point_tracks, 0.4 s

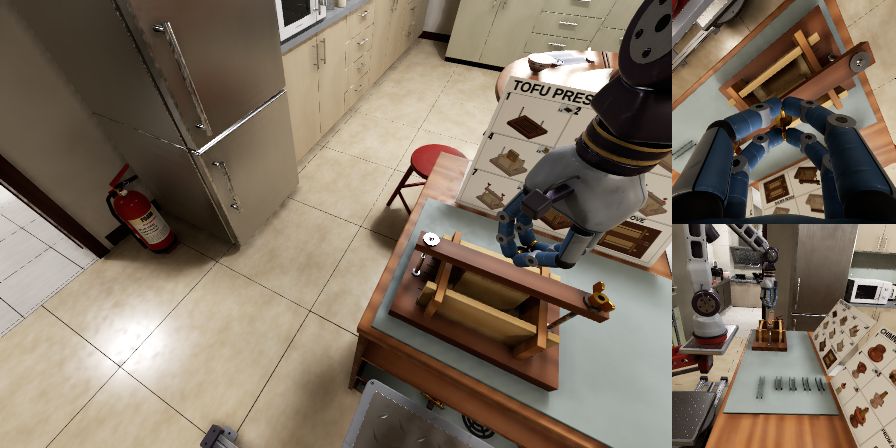R 254 32 372, 1 63 78, -47 -68 56, 0, tips 18 -8 146, 18 6 146, -18 7 146, -18 -7 146. Base. Camera 534, 0 -63 -78
0: (587.1, 179.0, 0.279)
1: (531.5, 252.1, 0.366)
2: (518.7, 241.2, 0.378)
3: (0.018, -0.008, 0.146)
4: (0.018, 0.006, 0.146)
5: (-0.018, 0.007, 0.146)
6: (-0.018, -0.007, 0.146)
base: (0.000, 0.000, 0.000)

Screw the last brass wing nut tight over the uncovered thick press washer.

0: (487.4, 149.3, 0.320)
1: (459.4, 220.5, 0.408)
2: (447.2, 213.1, 0.417)
3: (0.019, 0.012, 0.134)
4: (0.018, -0.024, 0.127)
5: (-0.018, -0.023, 0.127)
6: (-0.018, 0.024, 0.127)
